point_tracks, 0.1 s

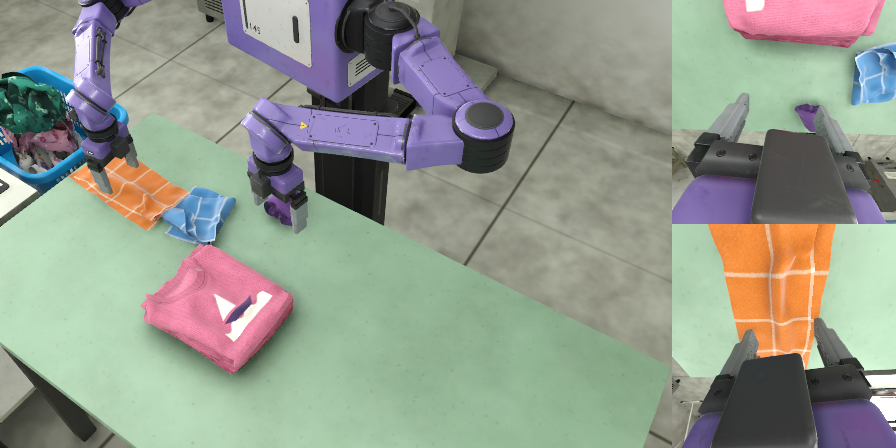R -487 -111 1396, 0 65 76, -44 68 -58, 81. L -106 -25 1169, 1 65 76, -73 -51 44, 94. Base. Camera 1835, 0 -65 -76
0: (102.8, 133.1, 1.304)
1: (132.3, 159.5, 1.425)
2: (103.2, 188.4, 1.366)
10: (273.6, 163.9, 1.078)
11: (258.3, 194.8, 1.194)
12: (300.4, 225.5, 1.144)
base: (0.000, 0.000, 0.000)

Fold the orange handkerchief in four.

0: (103.3, 133.0, 1.305)
1: (130.8, 158.8, 1.427)
2: (105.7, 189.0, 1.365)
10: (273.6, 163.6, 1.077)
11: (258.2, 194.7, 1.194)
12: (300.4, 225.3, 1.143)
